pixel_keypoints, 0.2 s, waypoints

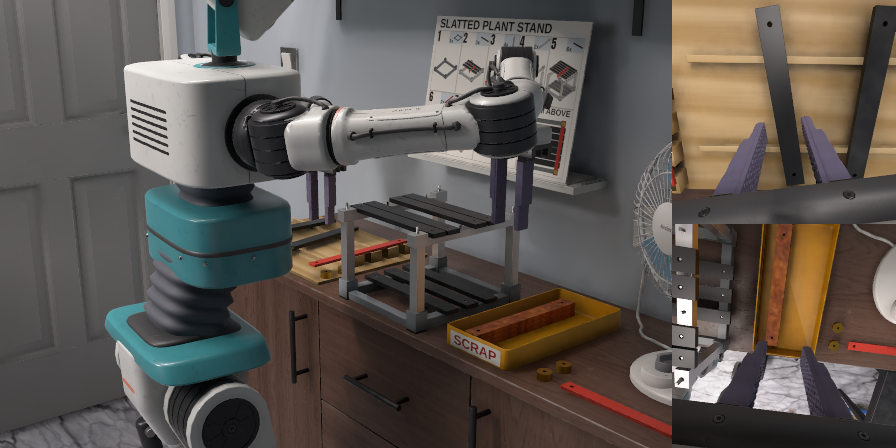R 295 -8 1512, 1 96 28, 57 22 -79, 42. L -34 -17 2143, 2 96 27, -71 -18 68, 44. Base. Camera 642, -2 -96 -27

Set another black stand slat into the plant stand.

R674388500 L484415500476484500494491500 B500500500
